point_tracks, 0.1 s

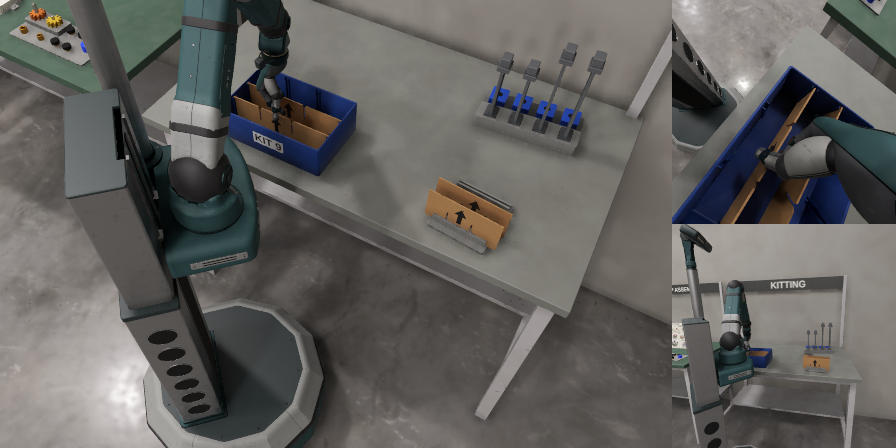R -131 -286 1508, 46 80 39, -65 0 76, 0, tips 49 45 118, 20 45 120, 5 40 64. Base. Camera 1142, 1 -59 -81
0: (259.2, 67.3, 1.462)
1: (285.4, 109.5, 1.501)
2: (280.8, 110.7, 1.516)
3: (0.049, 0.045, 0.118)
4: (0.020, 0.045, 0.120)
5: (0.005, 0.040, 0.064)
base: (0.000, 0.000, 0.000)

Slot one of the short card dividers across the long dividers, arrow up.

0: (262.4, 61.5, 1.443)
1: (288.7, 104.6, 1.481)
2: (283.9, 105.8, 1.497)
